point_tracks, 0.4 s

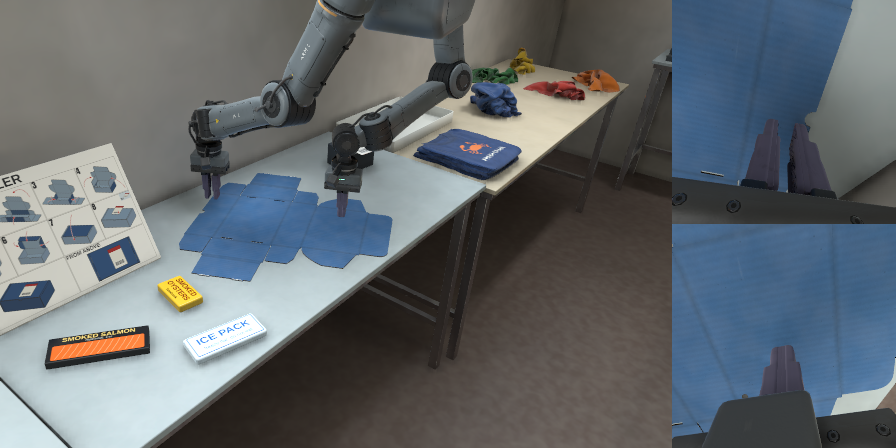R 16 -35 1555, -5 86 51, 99 12 -12, 0. L -346 -86 1593, -5 86 51, -99 -9 6, 14. Base. Camera 818, 5 -86 -51
0: (343.1, 170.1, 1.494)
1: (337.1, 209.6, 1.556)
2: (344.4, 210.5, 1.554)
10: (208.5, 152.6, 1.532)
11: (205.3, 191.7, 1.594)
12: (217.2, 192.7, 1.592)
base: (0.000, 0.000, 0.000)

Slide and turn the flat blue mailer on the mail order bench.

0: (343.2, 171.8, 1.497)
1: (336.4, 211.1, 1.559)
2: (345.0, 212.1, 1.556)
10: (209.5, 156.0, 1.537)
11: (208.8, 195.0, 1.598)
12: (215.7, 195.8, 1.596)
